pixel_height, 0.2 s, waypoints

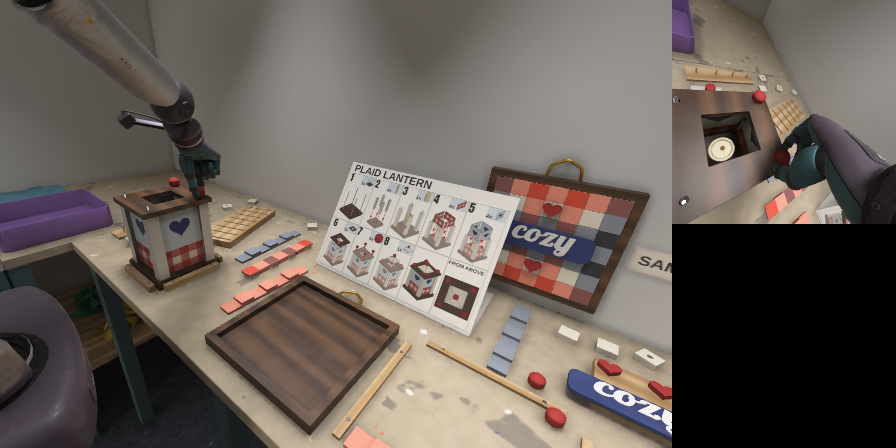R -323 255 729, 0 100 -1, -8 1 100, 9, tips 15 31 124, 15 65 126, 7 44 65, -10 43 58, -22 41 53. Base. Camera 466, 2 41 91, 100 -4 0

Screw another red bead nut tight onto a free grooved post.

R197189212501539499491t502508498i502488497m500501499r500500499l500501499 B500500500
